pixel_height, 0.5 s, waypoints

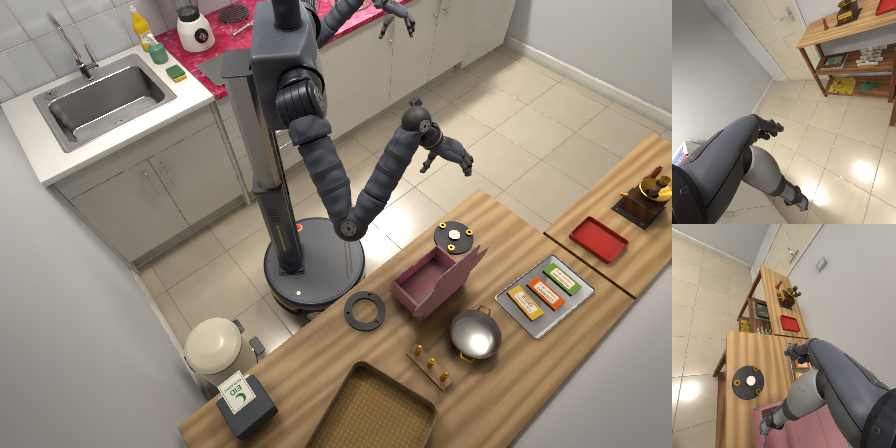R 265 873 784, 0 100 0, 100 0 6, 96, tips 15 -12 123, 21 106 124, 4 106 125, -13 107 122, -28 104 102. L 188 883 1490, 0 100 0, -100 0 -6, 96, tips 15 12 123, 21 -106 124, 4 -106 125, -13 -107 122, -28 -104 102. Base. Camera 1220, -4 82 57, 100 5 0

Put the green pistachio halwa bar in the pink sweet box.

R442167348500500500500 L394034338500500500500 B532500499
